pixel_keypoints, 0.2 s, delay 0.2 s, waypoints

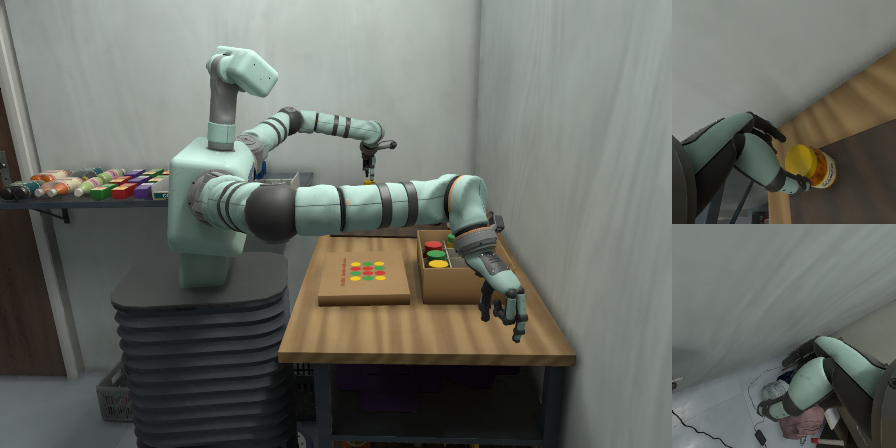R 250 153 803, 4 95 31, 40 27 -88, 38, tips 12 5 104, 13 73 105, 5 37 62. L 123 -176 1958, 5 95 30, 21 28 -94, 37, tips 13 -5 105, 13 -73 105, 5 -36 62. Base. Camera 546, -4 -95 -31

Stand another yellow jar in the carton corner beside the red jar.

R667540499649636502677663497t500500500i500499500m500500500 L531380499535431497530425502t500500500i500500500m500500499 B500500500
